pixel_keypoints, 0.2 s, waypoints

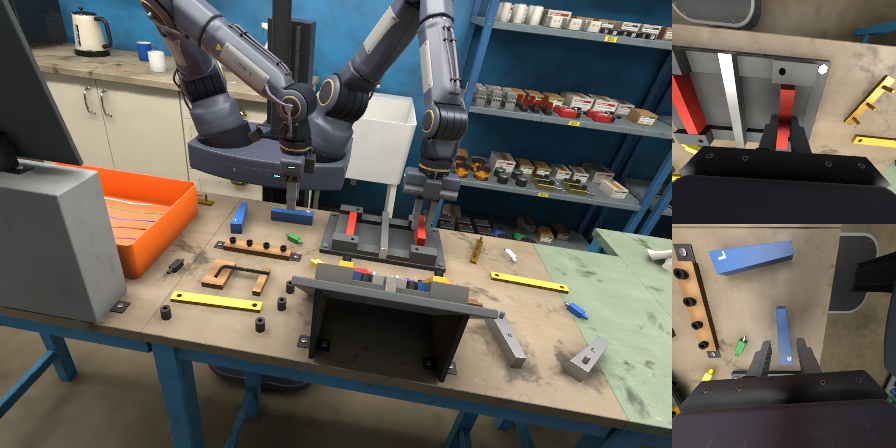R -101 -56 886, -10 84 53, 5 -53 85, 36. L 188 3 843, -12 91 40, 99 16 -6, 16. Base. Camera 487, 10 -85 -52

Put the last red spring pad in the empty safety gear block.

R458390500 L594426504588504505578501503 B500500500
